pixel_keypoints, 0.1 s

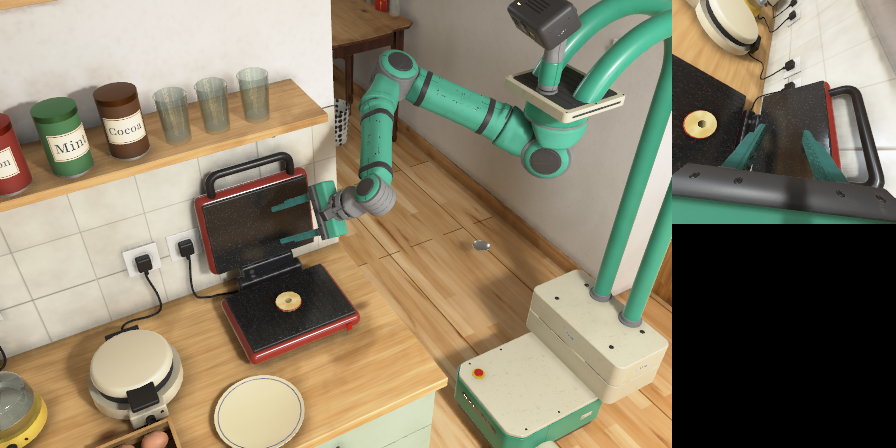R -131 0 1562, -79 23 57, -27 -96 1, 68. Camera 1225, -3 -78 -62

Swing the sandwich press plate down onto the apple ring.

R485471498449504501441457493
